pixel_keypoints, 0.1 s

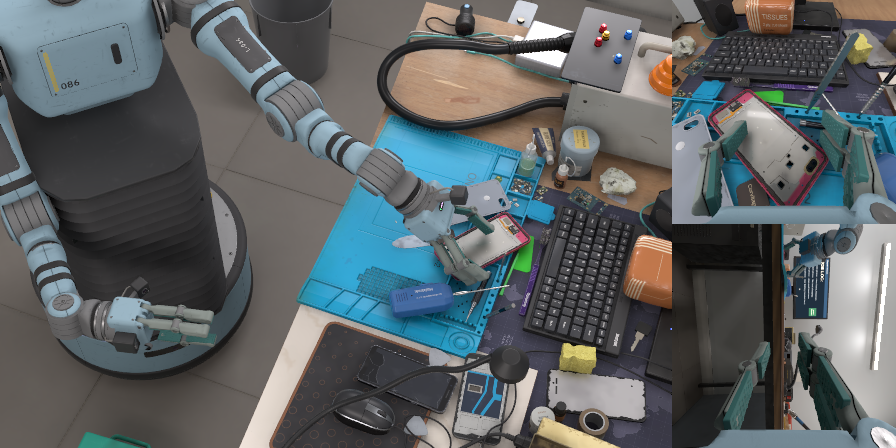R -216 173 1657, 98 9 -16, -7 -61 -79, 36. L 239 46 1702, 73 55 40, -27 77 -57, 90. Camera 1429, -1 -60 -80

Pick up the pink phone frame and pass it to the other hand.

R296647500 L582478500629571505635495504
